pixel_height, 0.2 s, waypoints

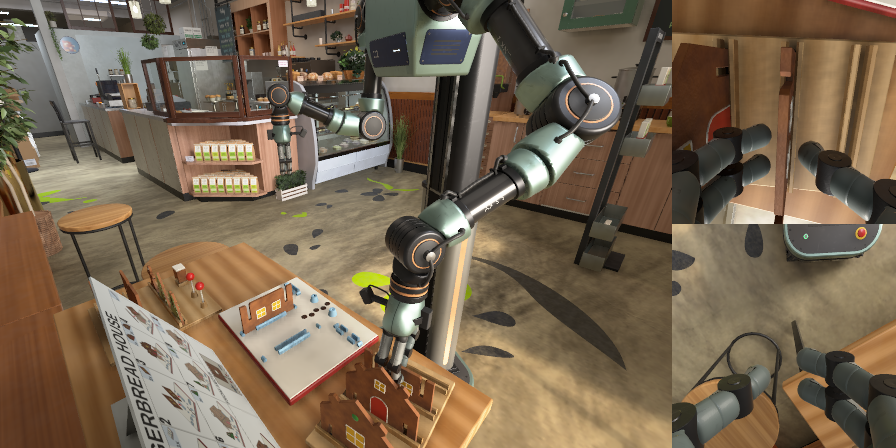R -181 286 1084, 0 100 0, 26 0 -97, 17, tips 0 -18 146, 12 17 147, -12 17 147. L 98 466 415, -6 100 -7, 60 9 79, 18, tips 0 18 145, 12 -17 147, -12 -17 147. Base. Camera 546, -1 42 91, 100 2 0

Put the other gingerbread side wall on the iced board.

R284168260500500500501i500500500m500500500 L397364081500500500498t500498500i500502500m500503500
